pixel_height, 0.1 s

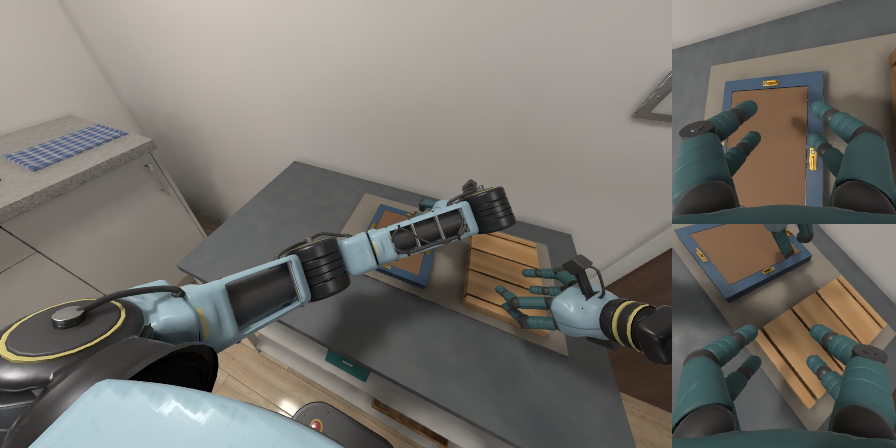R 351 405 213, -17 71 69, 89 -20 42, 50, tips 19 -33 131, 19 33 131, -19 33 131, -19 -33 131. L 252 437 432, -3 76 64, 86 34 -37, 51, tips 19 34 131, 19 -34 131, -19 -33 131, -19 34 131. Base. Head 26 46. Camera 530, 0 72 69, 100 0 0

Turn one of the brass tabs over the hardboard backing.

R507276125500500500501t500500500i500501500m500501500r500500500 L425219104499516496498t500499500i500501500m500499500r500500500 B500500500
